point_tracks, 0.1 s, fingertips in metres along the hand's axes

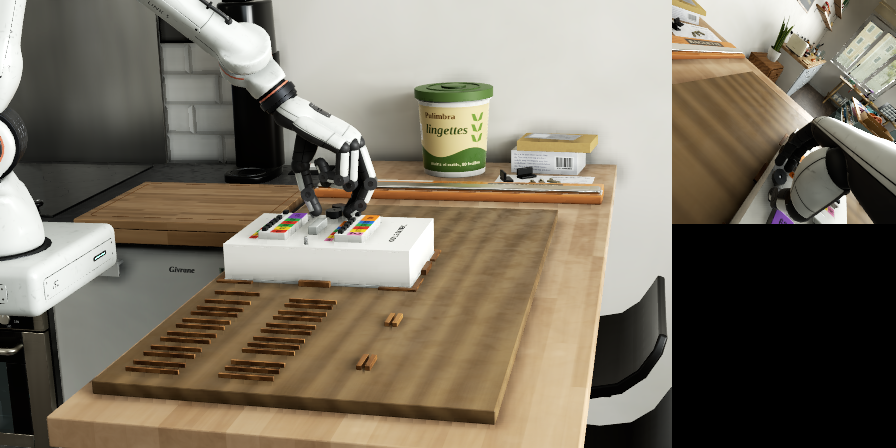R -6 -31 1884, 3 97 26, 99 0 -11, 36, tips 21 38 177, 33 95 178, 9 95 178, -14 57 94, -31 55 85. Base. Camera 544, -4 -97 -25
0: (329.5, 134.1, 1.854)
1: (315.1, 204.5, 1.887)
2: (348.1, 204.4, 1.882)
3 thumb: (0.021, 0.038, 0.177)
4 index: (0.033, 0.095, 0.178)
5 middle: (0.009, 0.095, 0.178)
6 ring: (-0.014, 0.057, 0.094)
7 little: (-0.031, 0.055, 0.085)
base: (0.000, 0.000, 0.000)

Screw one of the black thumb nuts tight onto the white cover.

0: (329.1, 134.1, 1.853)
1: (314.8, 205.0, 1.884)
2: (348.1, 203.9, 1.884)
3 thumb: (0.022, 0.038, 0.177)
4 index: (0.034, 0.095, 0.179)
7 little: (-0.030, 0.055, 0.085)
